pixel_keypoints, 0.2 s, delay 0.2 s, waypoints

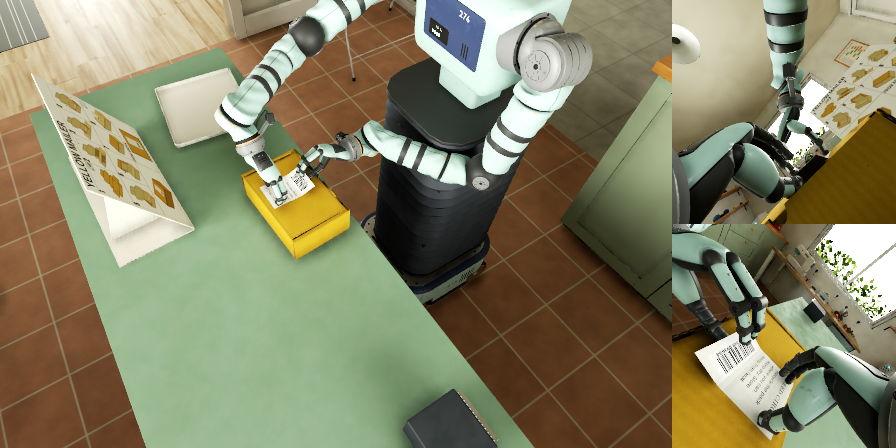R -148 -78 1106, 1 57 82, 57 67 -47, 48, tips 13 9 104, 18 70 105, 4 69 105. L -75 -123 1124, -69 72 12, 41 24 88, 22, tips 13 -22 104, 18 -57 105, 4 -56 105. Base. Camera 1775, -1 -56 -83

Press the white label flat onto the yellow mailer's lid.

R431400503429436505446467502t500500500i500499501m500505501 L514360507485419511475408502t500512500i500496500m500496500 B500500500
